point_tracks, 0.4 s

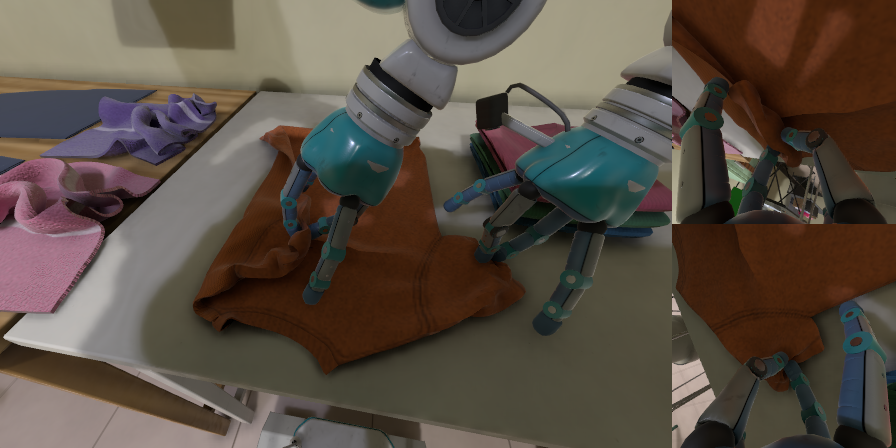R 159 30 262, -37 70 61, 90 13 41, 0, tips 0 -3 124, 75 0 122, 0 9 125, -76 0 122. L -31 5 269, -49 65 59, 86 24 45, 1, tips 0 5 122, 75 0 122, 0 -9 125, -75 0 122. Base. Head 9 46. Camera 239, 0 -70 -72
0: (608.8, 150.5, 0.188)
1: (482.3, 250.7, 0.258)
2: (495.0, 252.3, 0.266)
3: (0.000, -0.003, 0.124)
4: (0.075, 0.000, 0.122)
5: (0.000, 0.009, 0.125)
6: (-0.076, 0.000, 0.122)
10: (370.3, 131.4, 0.198)
11: (314.5, 230.2, 0.273)
12: (296.9, 225.7, 0.264)
13: (0.000, 0.005, 0.122)
14: (0.075, 0.000, 0.122)
15: (0.000, -0.009, 0.125)
16: (-0.075, 0.000, 0.122)
base: (0.000, 0.000, 0.000)
head: (0.151, 0.799)

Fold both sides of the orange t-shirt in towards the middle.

0: (608.8, 150.5, 0.188)
1: (482.3, 250.7, 0.257)
2: (494.9, 252.3, 0.266)
3: (0.000, 0.020, 0.106)
4: (0.076, 0.000, 0.122)
5: (0.000, -0.025, 0.096)
6: (-0.075, 0.000, 0.122)
10: (377.8, 138.0, 0.198)
11: (317.6, 235.0, 0.272)
12: (300.7, 230.6, 0.262)
13: (0.000, -0.016, 0.107)
15: (0.000, 0.026, 0.097)
